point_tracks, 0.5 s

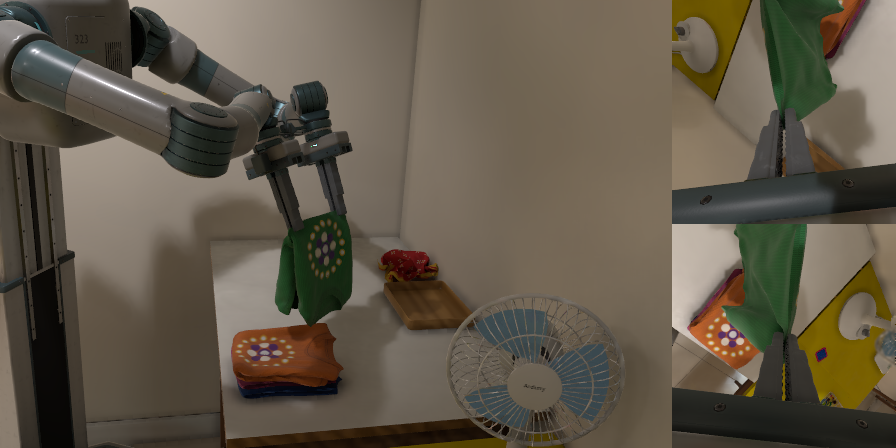R -85 2 1336, 32 94 9, 73 -19 -65, 4. L 6 -31 1450, 25 97 1, -75 19 64, 5. Base. Camera 1539, 5 -95 -32
0: (275.2, 169.0, 1.326)
1: (290.0, 225.3, 1.344)
2: (298.1, 223.1, 1.328)
10: (323.8, 157.6, 1.449)
11: (333.3, 210.5, 1.458)
12: (341.7, 208.2, 1.442)
base: (0.000, 0.000, 0.000)

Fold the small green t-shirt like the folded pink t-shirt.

0: (274.8, 168.7, 1.325)
1: (290.3, 224.9, 1.342)
2: (297.0, 223.1, 1.329)
10: (323.6, 157.4, 1.449)
11: (333.7, 210.2, 1.456)
12: (340.9, 208.2, 1.443)
base: (-0.001, 0.006, -0.066)
